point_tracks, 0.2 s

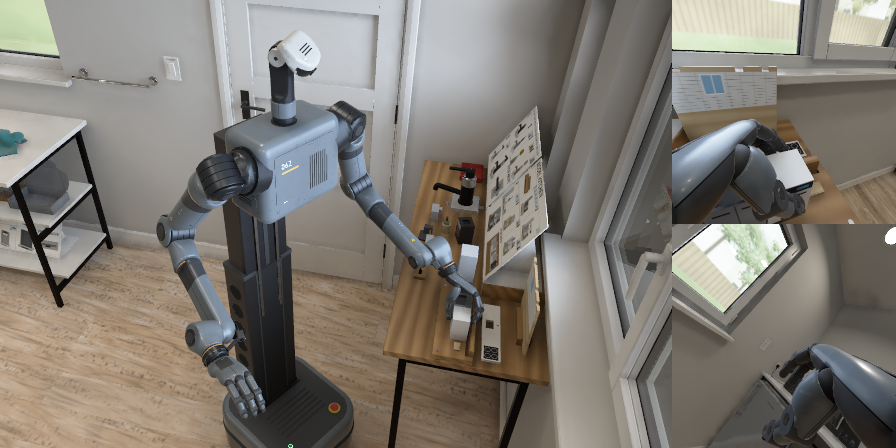R -197 427 1359, 41 91 -3, 42 -21 -88, 63, tips 17 7 124, 27 86 125, 6 86 125, -16 86 121. L 386 285 1781, -14 99 -1, -97 -13 19, 54, tips 17 -9 124, 27 -80 125, 6 -80 124, -16 -81 121. Base. Camera 2240, 2 -80 -61
0: (230.3, 358.5, 1.363)
1: (245.8, 404.7, 1.396)
2: (256.2, 407.0, 1.323)
3: (0.017, 0.007, 0.124)
4: (0.027, 0.086, 0.125)
5: (0.006, 0.086, 0.125)
6: (-0.016, 0.086, 0.121)
10: (466.3, 277.4, 1.782)
11: (448.7, 314.3, 1.788)
12: (473.3, 318.3, 1.775)
13: (0.017, -0.009, 0.124)
14: (0.027, -0.080, 0.125)
15: (0.006, -0.080, 0.124)
16: (-0.016, -0.081, 0.121)
base: (0.000, 0.000, 0.000)

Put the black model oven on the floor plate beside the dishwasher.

0: (230.3, 358.5, 1.363)
1: (245.8, 404.7, 1.396)
2: (256.3, 407.0, 1.323)
3: (0.017, 0.006, 0.124)
10: (466.4, 277.5, 1.782)
11: (447.3, 314.2, 1.789)
12: (475.0, 318.6, 1.774)
13: (0.017, -0.006, 0.124)
14: (0.027, -0.086, 0.125)
15: (0.006, -0.087, 0.124)
16: (-0.016, -0.087, 0.121)
